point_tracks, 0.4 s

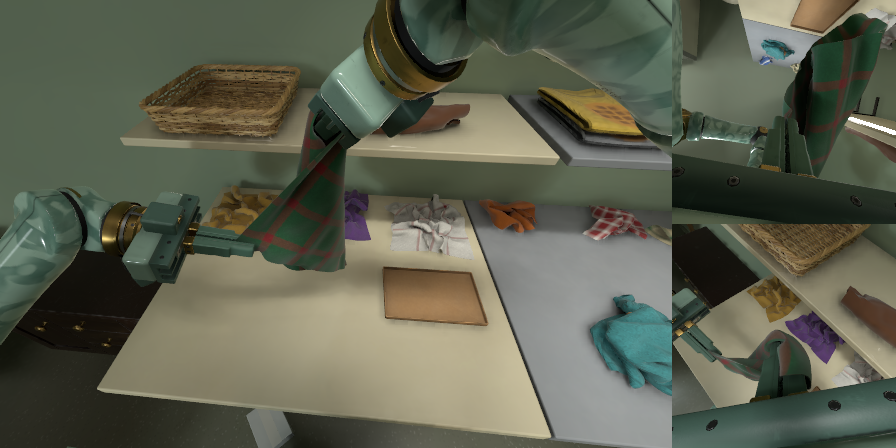R -7 -112 298, -44 7 89, 59 -73 35, 2. L -124 30 361, 96 16 22, -2 -77 64, 2. Base. Head 6 46. Camera 1410, 0 -70 -72
0: (398.1, 57.1, 0.191)
1: (322.8, 129.7, 0.295)
2: (334.3, 118.3, 0.302)
10: (146.9, 231.3, 0.335)
11: (246.2, 238.5, 0.368)
12: (243.0, 251.5, 0.354)
base: (0.000, 0.000, 0.000)
head: (0.101, 0.800)

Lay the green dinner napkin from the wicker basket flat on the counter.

0: (422.5, 66.1, 0.203)
1: (338.7, 139.6, 0.302)
2: (347.7, 127.4, 0.311)
10: (119.3, 204.5, 0.321)
11: (224.1, 225.0, 0.368)
12: (220.1, 236.7, 0.356)
